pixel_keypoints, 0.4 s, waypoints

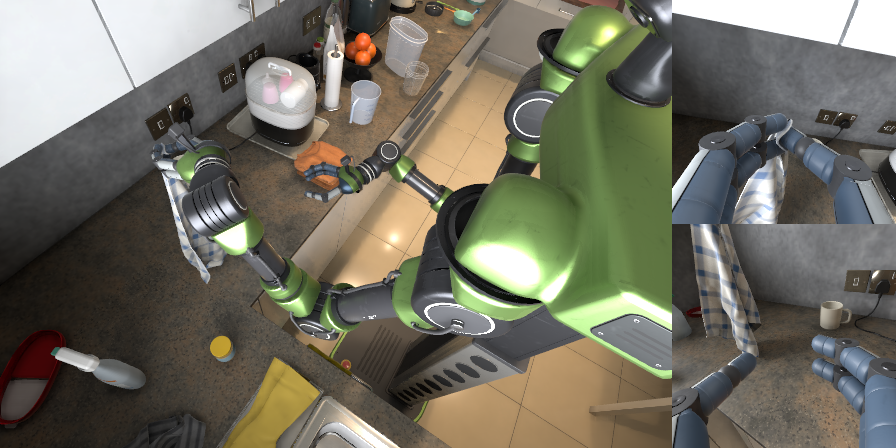R -75 -115 970, -99 10 11, -2 -84 54, 49, tips 0 -33 145, 12 33 147, -12 32 147. L -329 -141 655, -82 -28 50, 51 -74 44, 0, tips 0 4 145, 12 -6 147, -12 -4 146. Base. Camera 1903, 9 -54 -84

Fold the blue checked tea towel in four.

R515438520475460506474430510t500500500i500500500m500500500 L385383448346358448338368447t500472482i500524487m500521488 B500500500
